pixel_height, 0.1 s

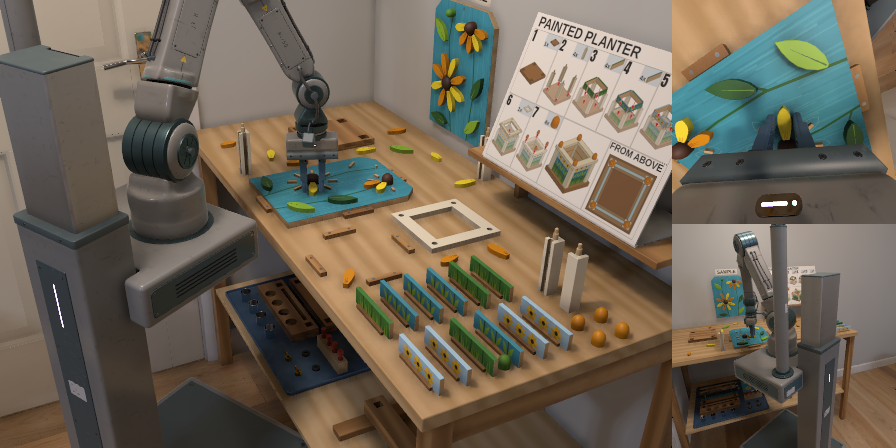R -55 707 1478, 0 100 0, -100 0 -5, 26. Base. Camera 739, 0 48 88, 100 1 0

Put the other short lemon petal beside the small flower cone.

R316173058501499500500 B500500500
